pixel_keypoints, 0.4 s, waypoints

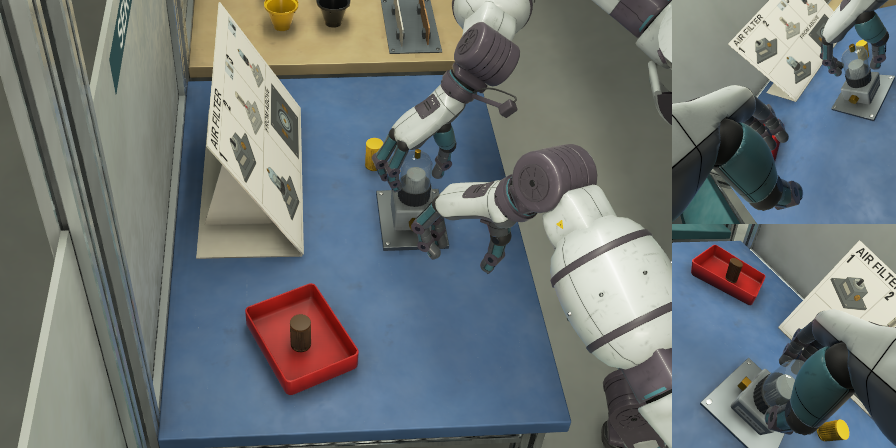R 143 -88 1712, -1 69 73, -95 22 -22, 61, tips 21 18 153, 30 99 155, 6 98 155. L 193 42 1457, 0 70 71, 87 36 -35, 60, tips 21 -18 153, 30 -99 154, 6 -98 154. Camera 2126, 1 -70 -71

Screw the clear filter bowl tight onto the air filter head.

R585346501592408507568441493t500503500i500496500m500496500 L633454500650556499601526500t500500500i500499500m500500500
